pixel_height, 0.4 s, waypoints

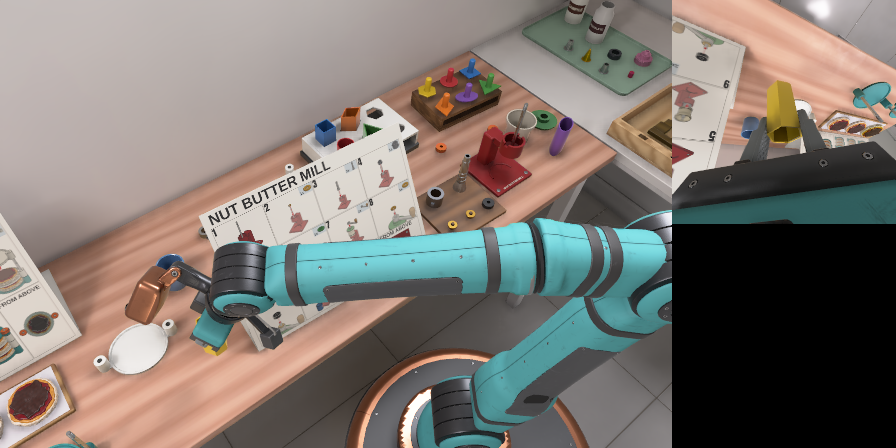R -211 835 417, -39 91 13, -33 0 -95, 38. Base. Camera 1006, 0 80 60, 100 0 0

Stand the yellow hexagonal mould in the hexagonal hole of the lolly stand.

R250239281501501500498 B500500500
